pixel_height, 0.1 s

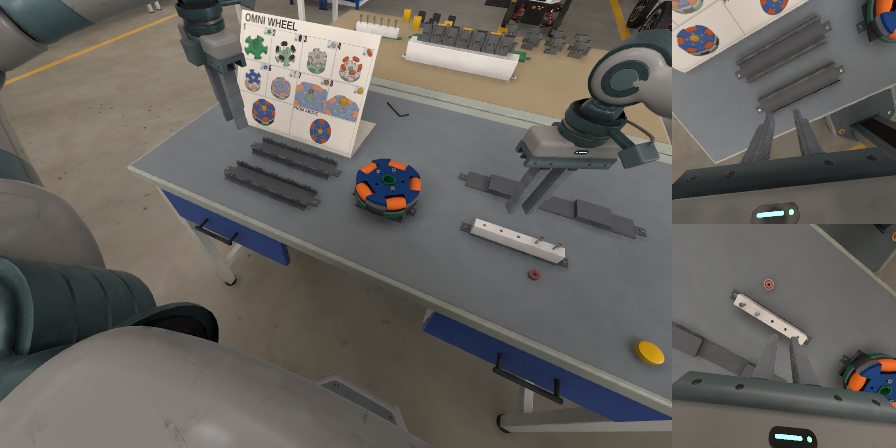R 364 414 357, 0 100 1, -100 0 4, 22. L -218 340 545, 0 100 0, 71 0 -70, 35. Base. Camera 523, 0 80 60, 100 0 0

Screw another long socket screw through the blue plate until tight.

R544222091500446500500 L234117184500500500500 B500500500
